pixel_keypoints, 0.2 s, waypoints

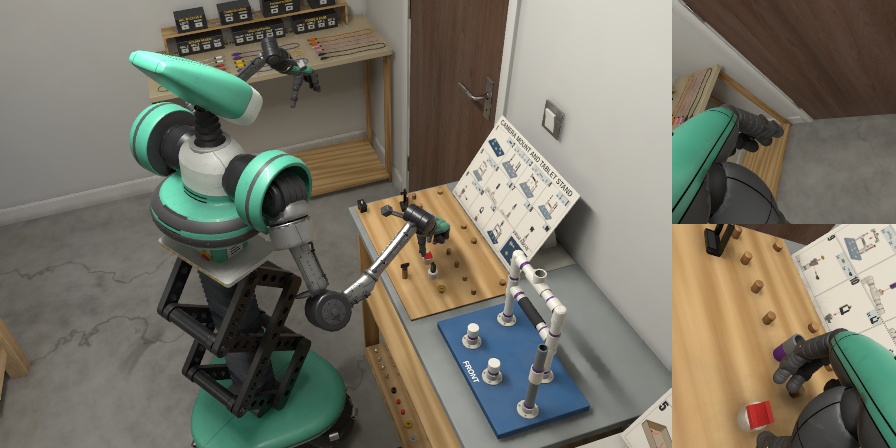R 263 63 1751, 8 75 66, 49 -60 62, 44, tips 15 17 124, 24 76 125, 6 76 125, -10 40 66, -21 39 60. L -98 -410 1964, 7 75 66, -63 55 -55, 96, tips 15 12 123, 21 -106 124, 4 -106 125, -13 -107 122, -28 -104 102. Base. Camera 1298, -7 -75 -66

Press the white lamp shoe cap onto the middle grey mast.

R591486501587542503595524499t500500500m500500500r500500499l500500500 L465257500 B500500500
